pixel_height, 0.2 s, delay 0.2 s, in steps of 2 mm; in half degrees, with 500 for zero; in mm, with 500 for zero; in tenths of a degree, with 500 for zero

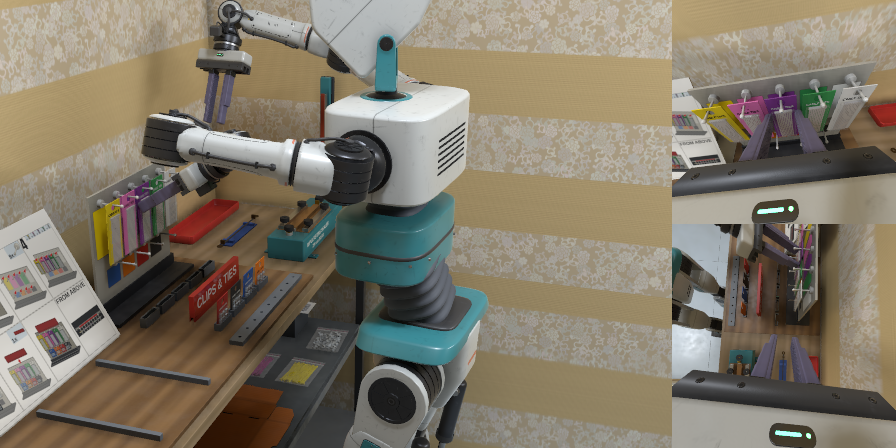R -295 457 2001, -16 91 -38, -92 0 39, 26. L -406 588 1745, -81 54 24, 29 0 96, 41. Base. Camera 1623, 0 34 94, 100 -1 0

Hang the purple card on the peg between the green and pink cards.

R214117583 L150201518500500500507 B500500500
